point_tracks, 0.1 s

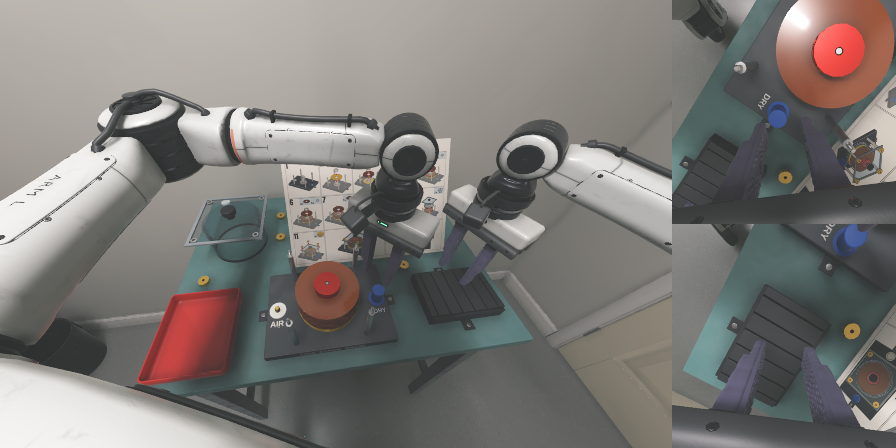R 247 93 463, 0 72 69, -50 -60 62, 42. L 82 94 444, 0 71 70, -79 -44 44, 38. Base. Head 15 45. Camera 1366, 0 -71 -71
0: (480.9, 226.8, 0.379)
1: (467.9, 279.3, 0.443)
2: (442.8, 257.4, 0.482)
10: (386.4, 228.2, 0.360)
11: (364.4, 262.8, 0.457)
12: (389.6, 278.1, 0.431)
base: (0.000, 0.000, 0.000)
head: (0.255, 0.783)

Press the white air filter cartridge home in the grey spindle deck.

0: (450.4, 217.1, 0.416)
1: (444.8, 263.1, 0.488)
2: (417.5, 249.6, 0.514)
10: (360.7, 210.8, 0.355)
11: (340.3, 253.3, 0.445)
12: (371.4, 262.9, 0.428)
